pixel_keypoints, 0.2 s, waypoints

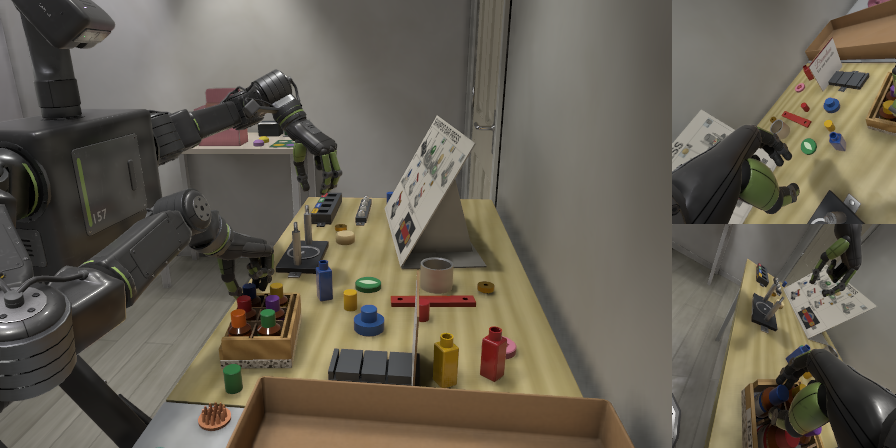R -153 116 918, 12 90 42, 57 -41 71, 31, tips 15 24 125, 24 70 126, 7 70 125, -10 41 62, -22 40 55. L -43 -80 1087, 3 94 34, -87 -14 47, 32, tips 15 -23 125, 24 -70 126, 6 -70 125, -10 -41 66, -21 -39 60. Base. Camera 1306, -3 -94 -33

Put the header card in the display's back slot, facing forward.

R400506500t500500500i500500500m500500500r500500503l500500502 L476357500468440501490444498t500500500i500499500m500499500r500500500l500500500 B500500500
